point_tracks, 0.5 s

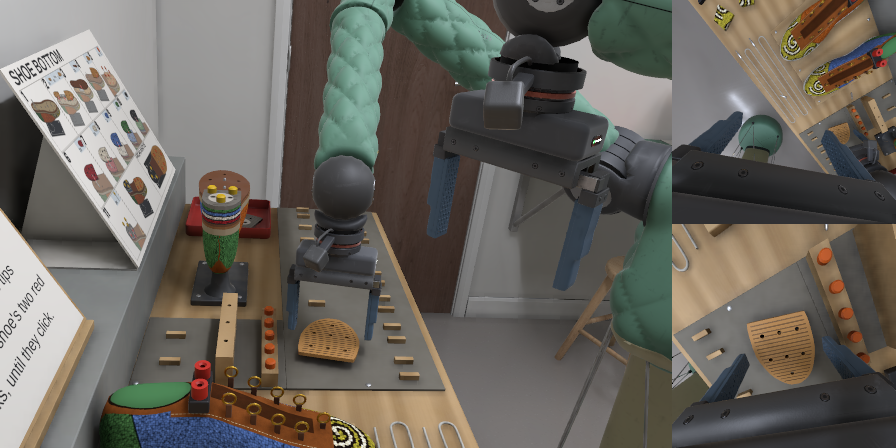R -8 148 885, -9 95 30, -99 -12 10, 102. L 137 19 511, -9 91 39, -73 -33 59, 110. Camera 524, 10 -91 -40
0: (336.8, 247.3, 0.849)
1: (371.0, 329.7, 0.879)
2: (288.9, 318.4, 0.891)
10: (527.9, 104.4, 0.464)
11: (433.3, 219.8, 0.550)
12: (571.0, 274.2, 0.472)

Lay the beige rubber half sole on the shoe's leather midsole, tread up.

0: (336.0, 258.6, 0.854)
1: (370.1, 340.2, 0.884)
2: (288.4, 328.8, 0.896)
10: (527.2, 105.0, 0.464)
11: (432.7, 220.2, 0.550)
12: (570.2, 274.8, 0.472)
